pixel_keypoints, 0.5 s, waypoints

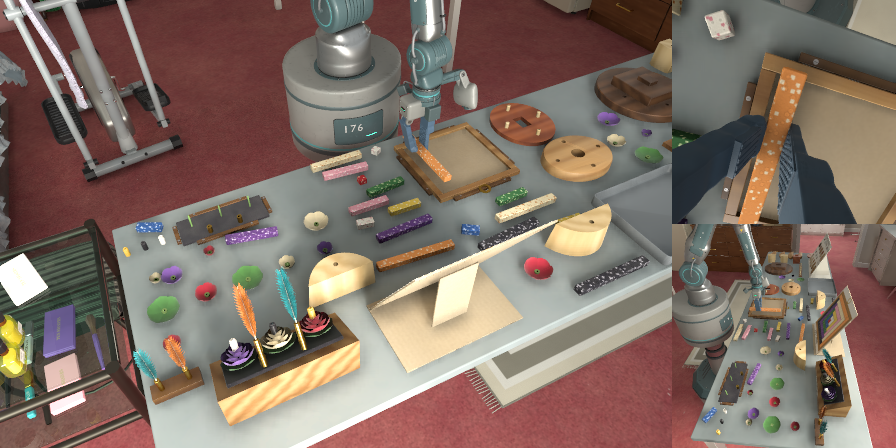R 218 -204 1288, 5 69 73, 91 -34 25, 18. Base. Camera 860, -5 -68 -73

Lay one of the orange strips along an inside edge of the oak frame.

R587335511578394513588388511
